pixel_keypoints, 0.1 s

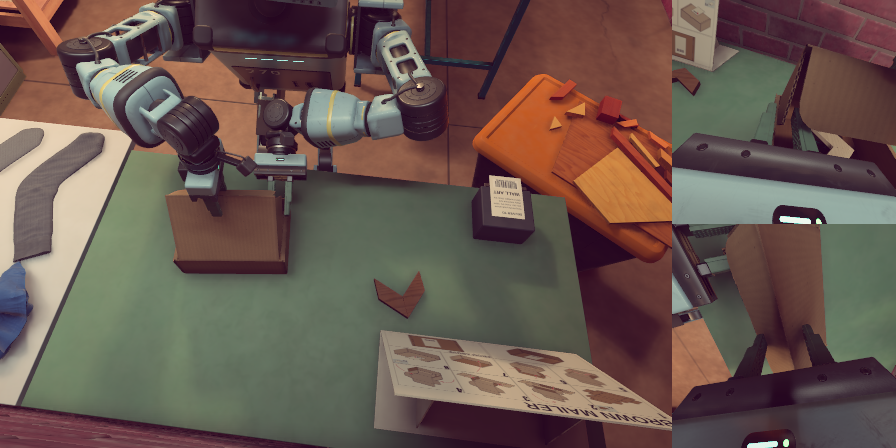R -237 -51 822, -3 50 87, 0 87 -50, 51. L -122 -30 881, -2 99 -15, -100 -2 -2, 22. Base. Camera 899, 2 -46 -89

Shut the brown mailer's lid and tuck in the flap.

R368401502385437500381477504 L445395511434474510454474511
